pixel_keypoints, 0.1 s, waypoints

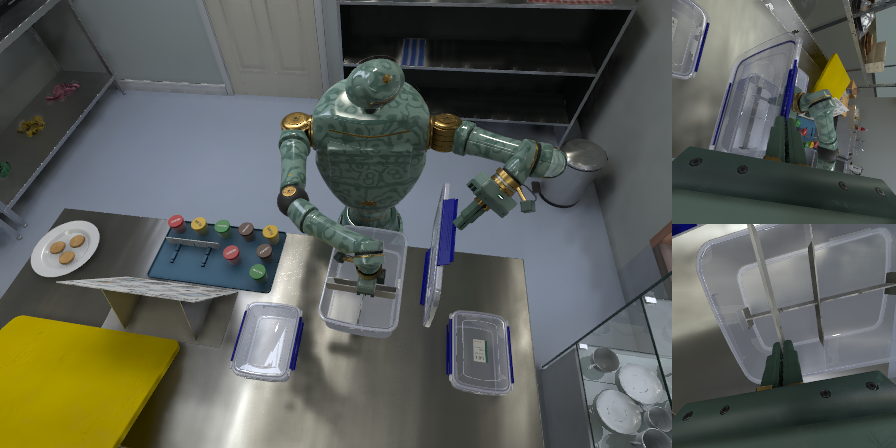R 95 191 1133, 7 57 82, 21 -81 55, 2. L 297 -2 929, -64 68 36, -75 -47 -46, 2. Base. Camera 1204, -7 -57 -82

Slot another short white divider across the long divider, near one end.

R530585556531614554531609549 L662444500621495501624499498 B500500500
